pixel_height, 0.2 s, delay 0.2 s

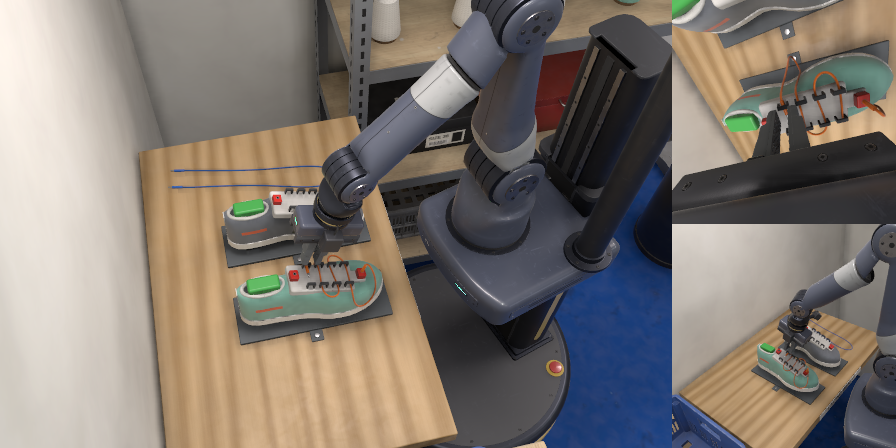R -44 1086 671, -29 96 -7, 93 29 21, 12. Base. Camera 1239, 0 83 56, 100 0 0

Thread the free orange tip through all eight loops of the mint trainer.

R308268129500500500500 B500500500
